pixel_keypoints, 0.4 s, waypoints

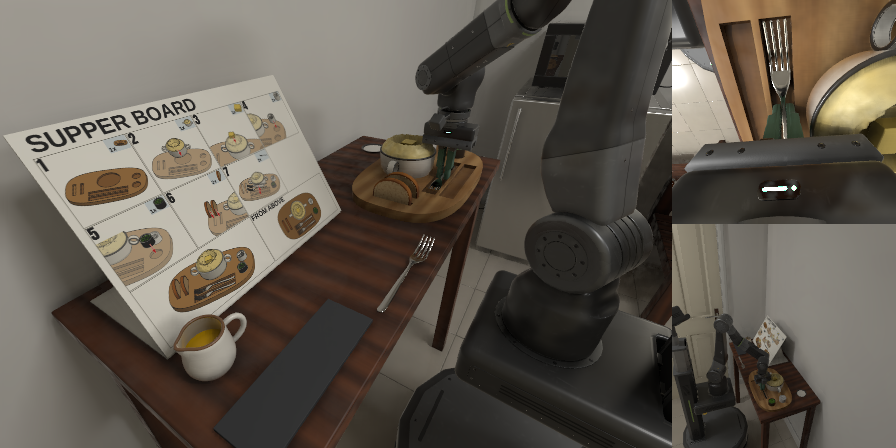R 261 -124 802, 2 84 54, -84 -28 47, 7. Base. Camera 365, -2 -84 -54

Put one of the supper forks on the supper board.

R614349500614426497597420505 B500500500
